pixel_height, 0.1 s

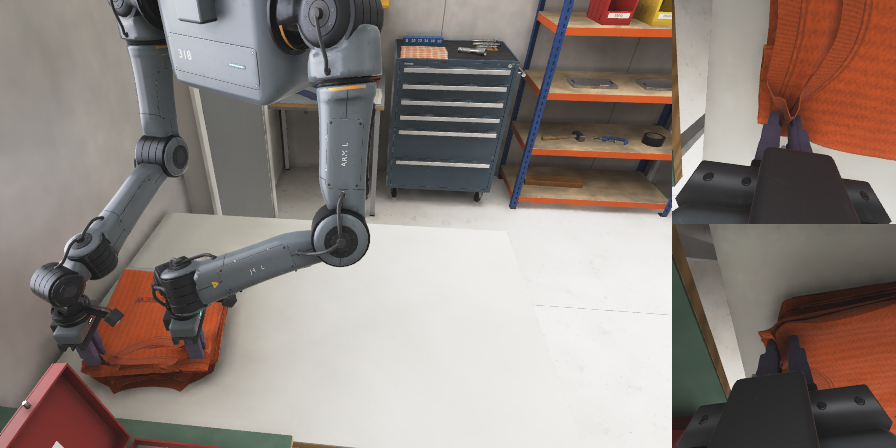R -520 774 601, 0 100 0, -5 0 100, 14. L -305 777 619, 0 100 0, -5 0 100, 14. Base. Camera 869, 0 58 81, 100 0 0

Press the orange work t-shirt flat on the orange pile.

R092351107 L195344104500500500500 B500500500
